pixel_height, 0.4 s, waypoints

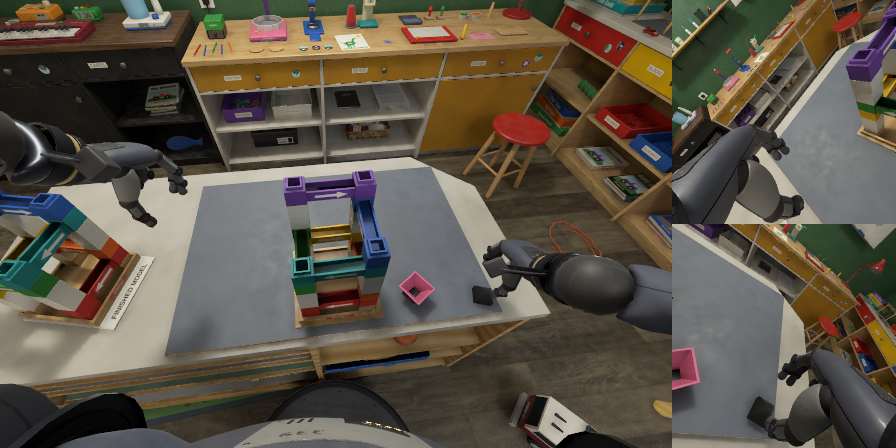R 322 513 252, 0 100 0, 18 0 98, 51, tips 15 14 124, 24 80 126, 6 79 125, -10 41 66, -21 39 60. L -282 339 300, 0 100 0, -25 0 -97, 56, tips 15 -11 125, 24 -83 126, 6 -82 125, -10 -40 66, -22 -39 59. Base. Head 4 53. Camera 610, 0 80 60, 100 0 0

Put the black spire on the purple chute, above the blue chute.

R493287068501494500500t500500500i500500500r500499500l500500500 L162202271500500500501t500500500i500501500m500500500r500500499l500500500 B500500500 E499500
